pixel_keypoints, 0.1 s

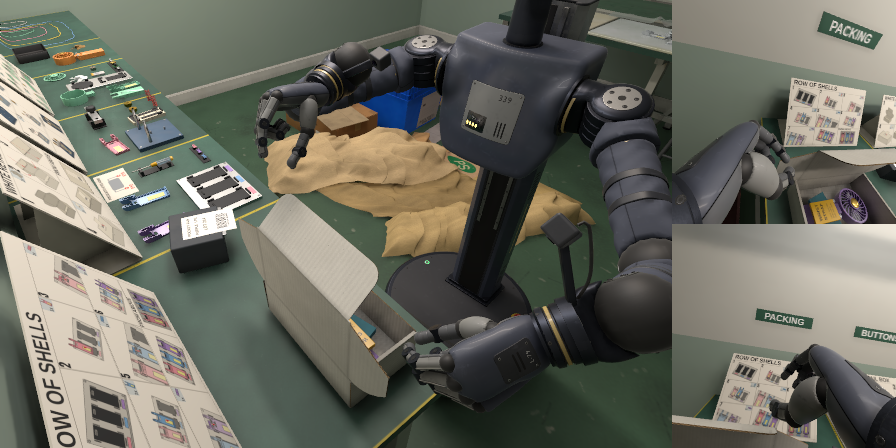R -85 -104 609, -20 98 -9, -77 -22 -60, 19, tips 15 23 124, 15 71 125, 7 43 74, -10 40 66, -21 39 60. L 95 143 483, -53 13 84, 71 -47 53, 0, tips 16 -36 121, 17 -56 122, 6 -44 72, -10 -40 64, -21 -39 58. Base. Camera 670, -2 -75 -66

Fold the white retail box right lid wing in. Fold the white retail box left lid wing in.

R421295537435409547409405549t500500500i500500500m500500500r500500500l500500499 L642729479573693498551725478t500513503i499486504m500500503r500500503l500501502 B500500500
